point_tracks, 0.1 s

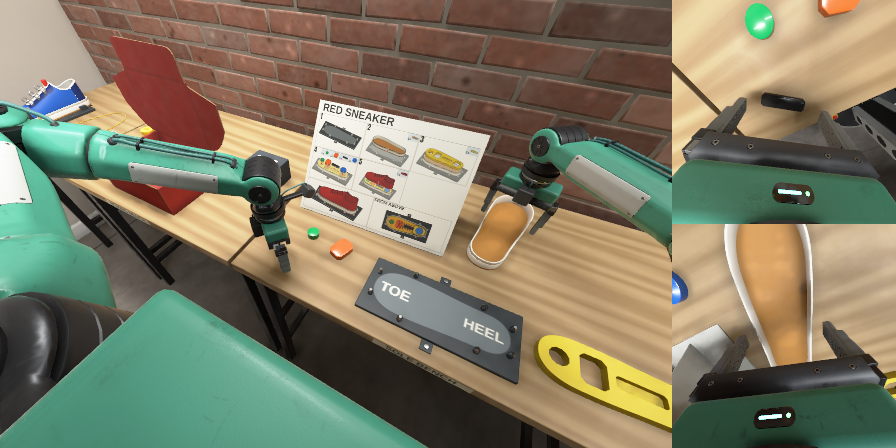R 442 -17 699, -1 68 73, 75 49 -45, 110. L -136 60 664, 1 68 74, 36 68 -63, 107. Base. Camera 572, 0 -68 -73
0: (533.2, 178.8, 0.611)
1: (482.8, 204.8, 0.728)
2: (535.5, 229.1, 0.669)
10: (269.5, 212.9, 0.576)
11: (285.3, 268.3, 0.624)
12: (273.2, 229.4, 0.704)
base: (0.000, 0.000, 0.000)

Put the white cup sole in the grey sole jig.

0: (532.1, 180.8, 0.614)
1: (482.1, 206.2, 0.731)
2: (534.4, 230.6, 0.673)
